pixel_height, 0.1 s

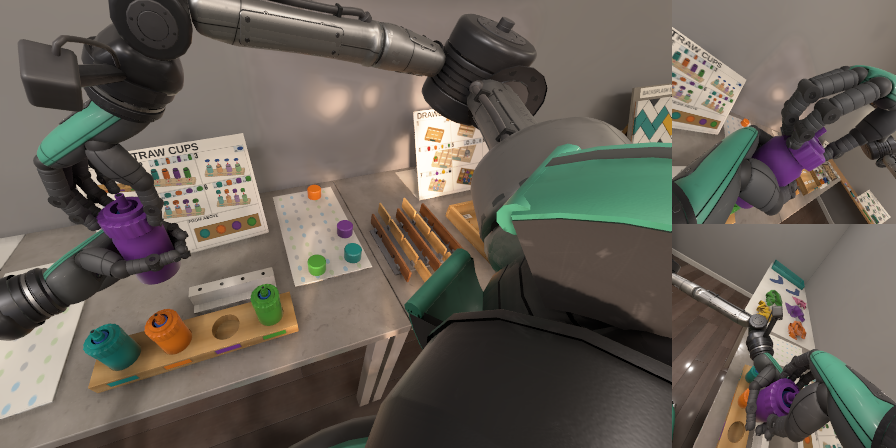R -247 214 238, -2 100 -4, -100 -2 -4, 52, tips 14 13 124, 21 78 126, 4 81 126, -12 77 122, -28 76 110. L -215 278 252, 99 6 10, 10 -2 -100, 12, tips 16 -27 122, 21 -59 124, 5 -49 122, -12 -55 120, -27 -70 108. Base. Head -44 42. Camera 612, 1 68 73, 100 -1 0

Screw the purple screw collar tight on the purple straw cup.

R118216397500551499485t501502500i500500499m500497500r500499499l500500500 L175242335501484500488t503474492i499512496m499503498r500503499l501502500 B500500500 E501500
